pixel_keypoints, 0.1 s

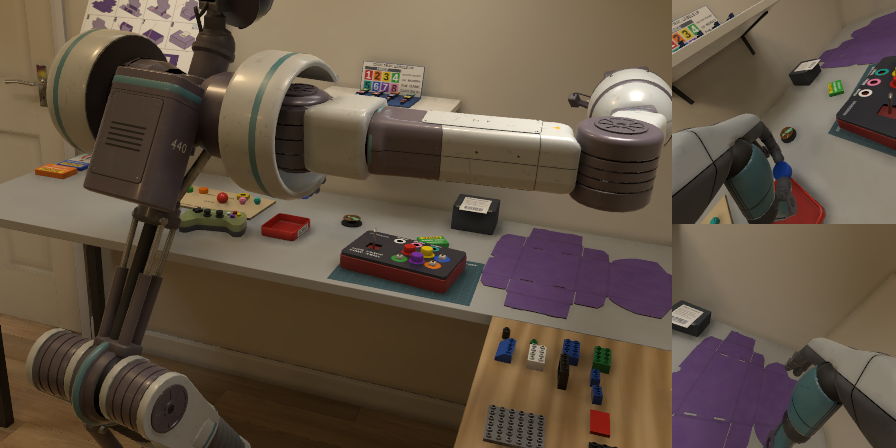R 607 -91 1545, -5 93 36, 61 -26 75, 119, tips 21 -14 152, 30 130 154, 6 130 155. L -88 -71 1875, -5 93 36, -74 21 -64, 12, tips 24 -35 133, 26 -79 135, 9 -55 79. Base. Camera 729, 5 -93 -36

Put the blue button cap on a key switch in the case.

R784357500763448500783427500t500500500 L487401483483467487488465483t501490496i502511496m500500500 B500500500
